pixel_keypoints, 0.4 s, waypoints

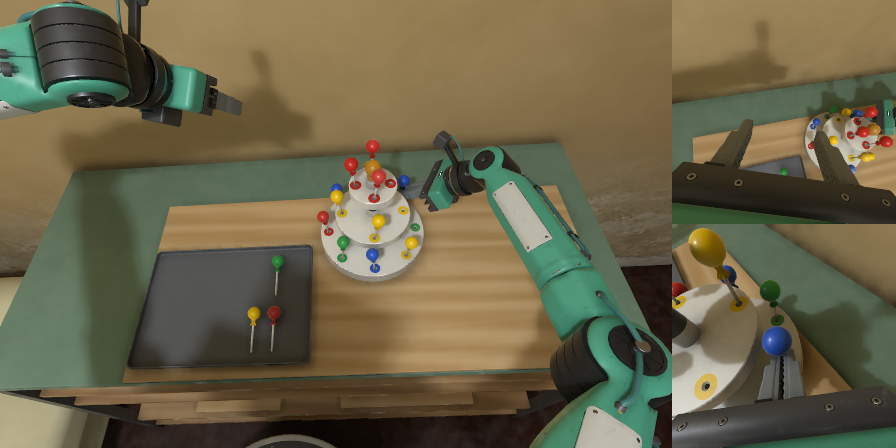R 155 -69 856, -66 14 74, 45 -72 53, 2. L -185 -179 562, 26 -10 96, 94 24 -23, 70. Base. Camera 763, -7 -55 -83

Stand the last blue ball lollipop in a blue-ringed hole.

R613440511566461512568454508 L316287500401325500349310500 B500500500
